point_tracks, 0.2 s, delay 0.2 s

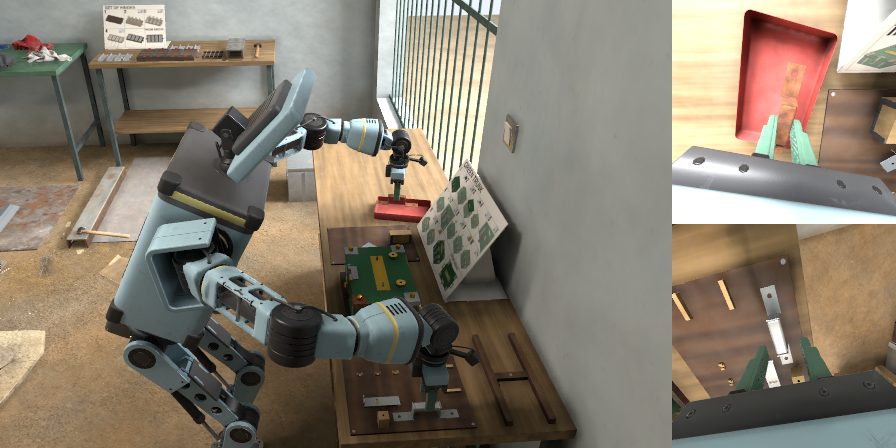R 205 387 1310, -1 85 52, 7 52 -85, 44. L 220 -104 2101, 0 84 54, -17 53 -83, 19. Base. Camera 1089, 0 -85 -52
0: (431.6, 356.3, 1.248)
1: (423.5, 384.7, 1.338)
2: (429.4, 406.8, 1.283)
10: (398.0, 164.3, 2.037)
11: (395.6, 196.9, 2.085)
12: (396.5, 191.6, 2.117)
base: (0.000, 0.000, 0.000)

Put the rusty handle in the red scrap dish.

0: (431.6, 356.4, 1.248)
1: (423.6, 384.7, 1.338)
2: (429.5, 406.9, 1.283)
10: (399.0, 167.8, 2.040)
11: (396.8, 199.0, 2.096)
12: (397.2, 196.2, 2.113)
